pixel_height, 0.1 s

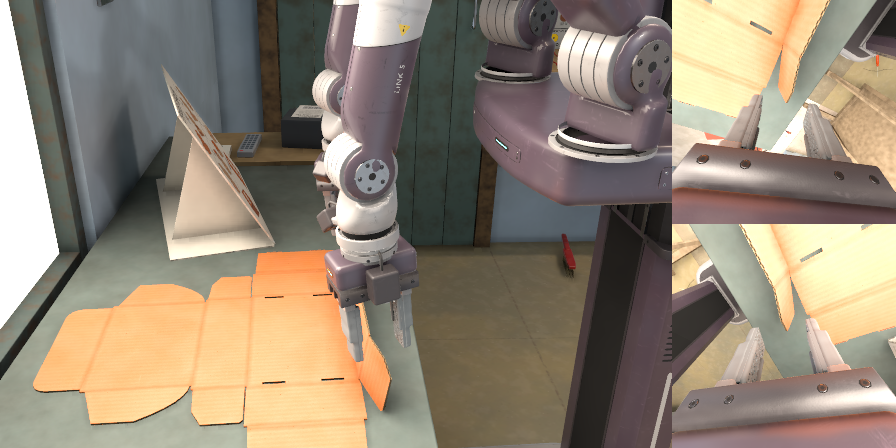R 26 474 1009, 11 99 2, -98 10 20, 51. L 47 471 680, 11 99 1, 94 -10 33, 50. Base. Camera 574, 0 42 91, 100 1 0

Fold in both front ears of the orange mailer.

R354234080500501500475 L384352083499496500475 B500500500
